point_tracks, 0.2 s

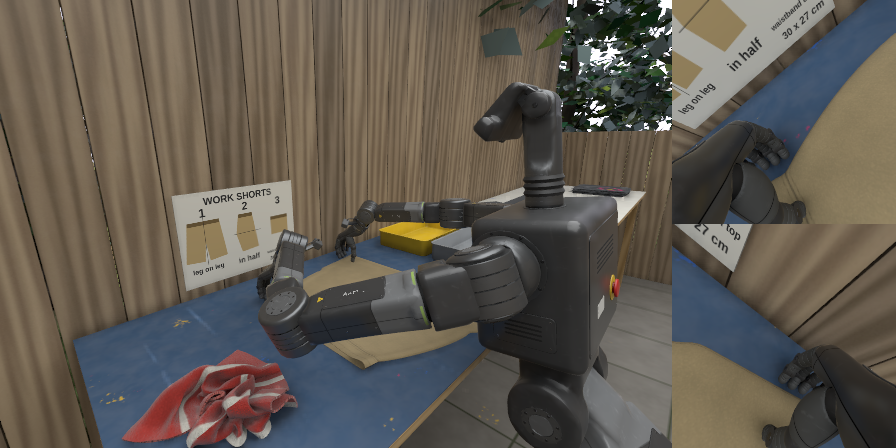R 41 132 1331, 3 97 25, -69 -16 71, 51, tips 15 13 125, 21 79 126, 4 80 125, -12 81 122, -28 83 110. L -168 225 1006, 4 97 24, 69 15 -71, 52, tips 15 -13 124, 21 -80 125, 4 -80 125, -12 -81 122, -27 -83 110. Base. Camera 491, -3 -97 -26
0: (344.5, 226.9, 1.302)
1: (351.8, 258.0, 1.306)
2: (339.1, 253.9, 1.356)
3: (0.015, 0.013, 0.125)
4: (0.021, 0.079, 0.126)
5: (0.004, 0.080, 0.125)
6: (-0.012, 0.081, 0.122)
7: (-0.028, 0.083, 0.110)
10: (276.0, 260.1, 0.977)
11: (286.4, 301.3, 0.980)
12: (272.8, 294.0, 1.032)
13: (0.015, -0.013, 0.124)
14: (0.021, -0.080, 0.125)
15: (0.004, -0.080, 0.125)
16: (-0.012, -0.081, 0.122)
17: (-0.027, -0.083, 0.110)
base: (0.000, 0.000, 0.000)

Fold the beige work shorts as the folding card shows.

0: (345.0, 228.2, 1.300)
1: (352.0, 259.3, 1.306)
2: (339.1, 254.9, 1.357)
3: (0.015, 0.014, 0.125)
4: (0.021, 0.081, 0.125)
5: (0.004, 0.081, 0.126)
7: (-0.028, 0.083, 0.109)
10: (276.7, 261.8, 0.975)
11: (286.5, 302.9, 0.981)
12: (273.0, 295.0, 1.032)
13: (0.015, -0.014, 0.124)
14: (0.021, -0.080, 0.126)
